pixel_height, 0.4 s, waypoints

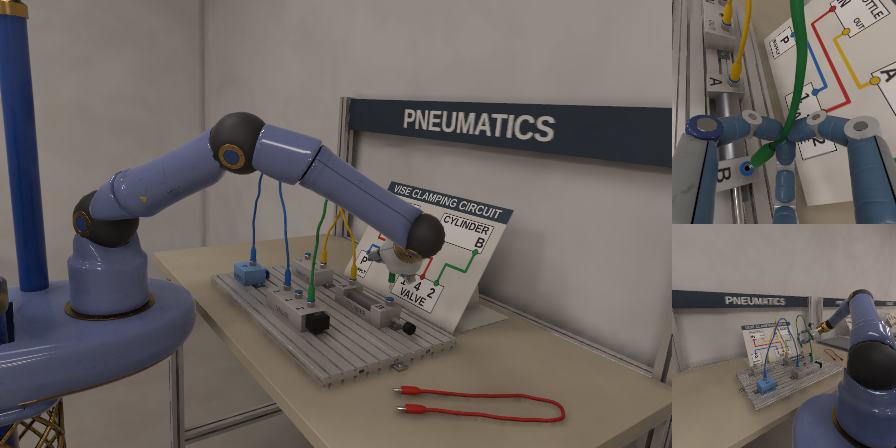R 141 310 1001, -5 45 89, 100 0 5, 4, tips 0 -10 132, 8 6 132, -7 6 132. Base. Camera 461, 1 23 97, 100 -6 0

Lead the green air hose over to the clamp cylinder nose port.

R393265139500500500496t500510494i489492491m511492491 B500500500
